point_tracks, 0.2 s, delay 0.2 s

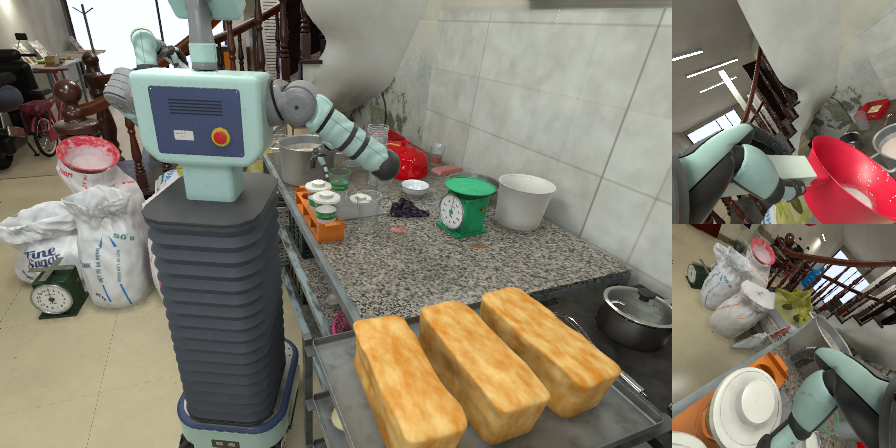R -64 -195 1489, -3 88 47, -48 -43 77, 81, tips 13 -24 96, 18 103 95, 3 103 97. L -595 -609 1511, 29 57 77, -3 81 -59, 27, tips 13 -18 105, 17 -57 105, 3 -58 105. Base. Camera 731, 3 -88 -47
0: (318.7, 142.1, 1.433)
1: (324.4, 176.9, 1.451)
2: (312.8, 168.4, 1.528)
3: (0.013, -0.024, 0.096)
4: (0.018, 0.103, 0.095)
5: (0.003, 0.103, 0.097)
10: (164.3, 39.1, 1.419)
11: (181.9, 71.2, 1.497)
12: (185.0, 64.5, 1.524)
13: (0.013, -0.018, 0.105)
14: (0.017, -0.057, 0.105)
15: (0.003, -0.058, 0.105)
base: (0.000, 0.000, 0.000)

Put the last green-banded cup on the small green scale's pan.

0: (327.0, 134.7, 1.495)
1: (328.8, 168.4, 1.508)
2: (324.2, 160.2, 1.594)
3: (0.013, -0.024, 0.095)
4: (0.018, 0.103, 0.096)
5: (0.003, 0.104, 0.097)
10: (164.4, 39.1, 1.419)
11: (182.4, 70.1, 1.502)
12: (184.6, 65.5, 1.520)
13: (0.015, -0.037, 0.100)
14: (0.017, -0.045, 0.102)
15: (0.004, -0.052, 0.103)
